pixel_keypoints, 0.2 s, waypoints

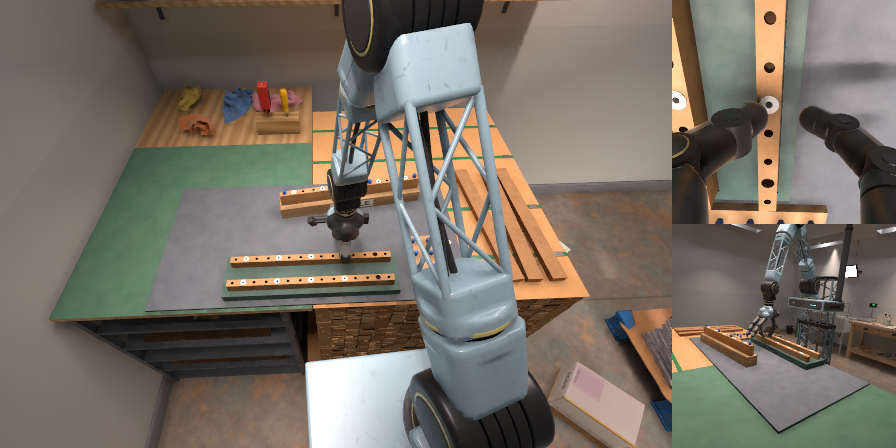R 24 69 1001, -1 60 80, -4 -80 60, 24, tips 0 -25 176, 30 115 164, 0 23 178, -30 114 164. Camera 939, 0 -60 -80

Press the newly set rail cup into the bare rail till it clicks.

R508492510507538506506517512t500500500i500507495m500500500r500507495
